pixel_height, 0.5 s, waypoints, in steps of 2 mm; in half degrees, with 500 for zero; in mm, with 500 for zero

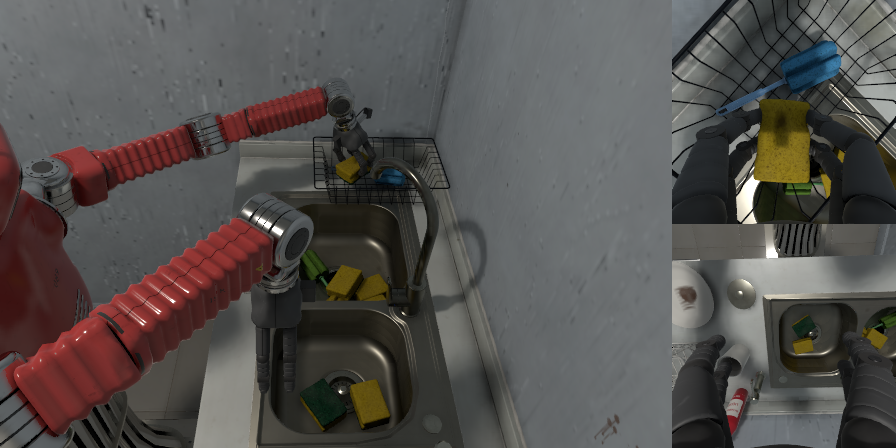R -53 665 429, 0 100 0, -4 0 100, 126, tips 18 -74 147, 18 74 147, -18 74 147, -18 -74 147. L 104 845 1124, 29 94 16, 68 -8 -73, 40, tips 18 28 147, 18 -27 147, -18 -29 148, -18 29 148. Camera 1796, 4 69 72, 100 -5 0

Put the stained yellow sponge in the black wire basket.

R278339565500500500500 L355176451500500500497t500501500i500501499m500502499r500499499
